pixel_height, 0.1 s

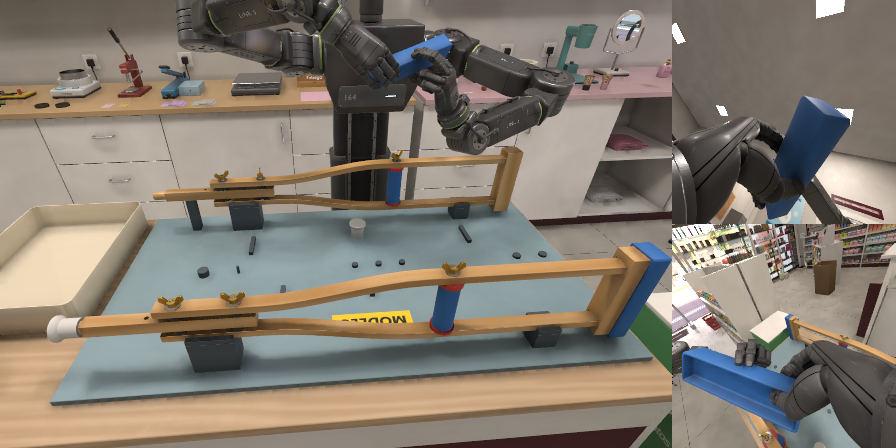R 100 150 749, 55 63 55, 53 25 -81, 11, tips 15 29 102, 16 53 106, 4 51 104, -10 49 101, -24 48 92. L 150 146 779, -86 -40 30, -13 76 64, 40, tips 13 -13 105, 20 -65 105, 7 -65 105, -8 -34 48, -18 -34 44. Base. Camera 551, -1 55 83, 100 1 0

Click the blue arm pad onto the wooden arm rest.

R389069401500500500502t499500500i501502500m499501500r500502500l499502500 L413063405500500500485t504461485i498521495m498523492r500499499l500500500 B500500500
